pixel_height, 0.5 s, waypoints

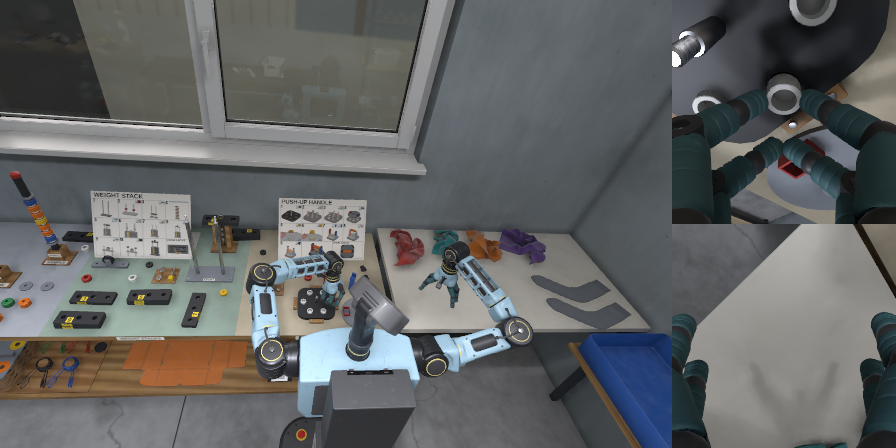R 508 1029 873, 0 100 -1, -81 1 59, 112, tips 19 -66 131, 19 66 131, -19 66 131, -19 -66 131. L 112 1199 932, 10 99 -10, 66 1 75, 18, tips 19 17 131, 19 -17 130, -19 -8 128, -19 7 127. Base. Camera 1236, 7 64 77, 99 -10 0

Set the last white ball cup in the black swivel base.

R438292207t500500500i500500500m500500500r500500500 L332301035500500500487t500499500i500500501m500501500r500501500 B500500500
